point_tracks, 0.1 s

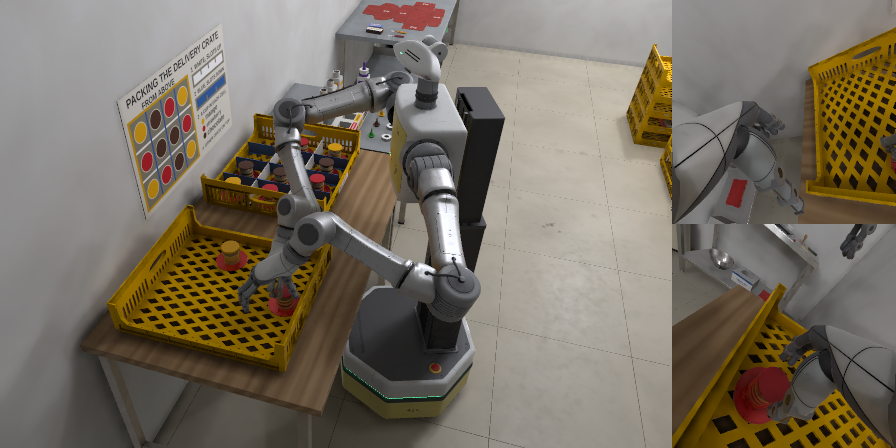R -154 180 1637, -2 77 63, -38 58 -72, 70, tips 12 8 134, 26 94 135, 7 95 136, -11 43 71. L -162 178 1362, -2 77 63, 97 -13 19, 104, tips 9 10 133, 25 -112 135, 6 -113 135, -11 -113 131. Base. Camera 2032, 2 -78 -63
0: (281.5, 253.9, 1.561)
1: (289.8, 273.9, 1.669)
2: (276.1, 293.9, 1.604)
3: (0.012, 0.008, 0.134)
4: (0.026, 0.094, 0.135)
5: (0.007, 0.095, 0.136)
6: (-0.011, 0.043, 0.071)
10: (266.6, 259.4, 1.286)
11: (294.1, 291.3, 1.374)
12: (244.2, 298.9, 1.350)
13: (0.009, 0.010, 0.133)
14: (0.025, -0.112, 0.135)
15: (0.006, -0.113, 0.135)
16: (-0.011, -0.113, 0.131)
base: (0.000, 0.000, 0.000)

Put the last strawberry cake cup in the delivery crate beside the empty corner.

0: (281.6, 258.6, 1.575)
1: (289.4, 279.1, 1.681)
2: (276.8, 297.7, 1.620)
3: (0.012, 0.011, 0.134)
4: (0.026, 0.089, 0.135)
5: (0.007, 0.090, 0.136)
10: (266.5, 259.3, 1.287)
11: (294.0, 291.2, 1.374)
12: (244.1, 298.8, 1.350)
